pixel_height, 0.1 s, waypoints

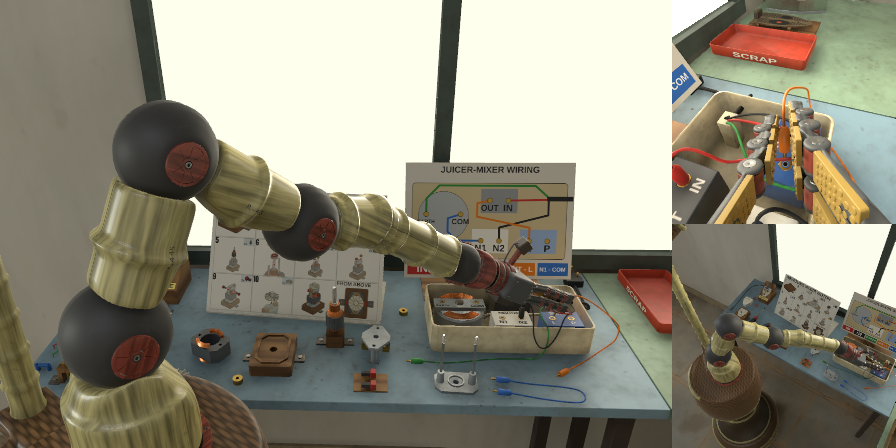R 462 680 1015, 85 47 24, 29 -3 -96, 10. Base. Camera 792, -1 44 90, 100 2 0

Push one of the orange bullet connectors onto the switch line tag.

R556302104500500500490 B500501500
